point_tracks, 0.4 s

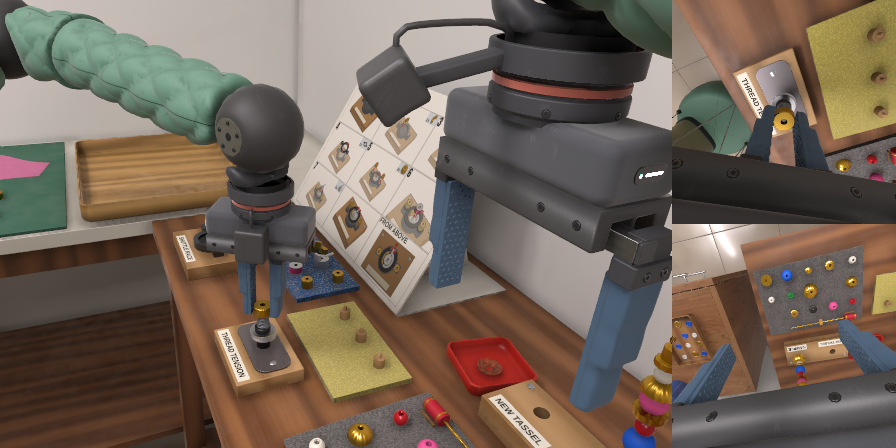R 99 53 318, -4 90 43, -44 -40 80, 110. L -85 92 647, -4 90 43, 98 12 -14, 21. Camera 447, 4 -90 -43
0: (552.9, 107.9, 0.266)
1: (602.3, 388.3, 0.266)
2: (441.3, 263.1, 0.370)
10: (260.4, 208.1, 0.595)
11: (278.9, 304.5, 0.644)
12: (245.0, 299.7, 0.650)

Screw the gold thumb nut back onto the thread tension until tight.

0: (552.3, 107.4, 0.266)
1: (601.8, 387.7, 0.266)
2: (440.9, 262.6, 0.370)
10: (259.7, 208.7, 0.595)
11: (266.6, 309.8, 0.634)
12: (256.3, 295.7, 0.659)
